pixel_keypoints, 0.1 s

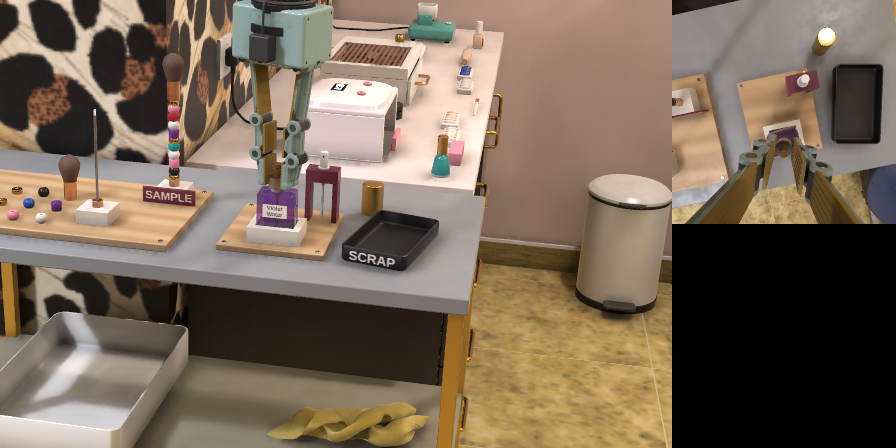R -83 -80 1629, -5 93 36, 87 22 -45, 25. Camera 1424, 4 -93 -35

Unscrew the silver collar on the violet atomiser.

R444297500435417494449419505
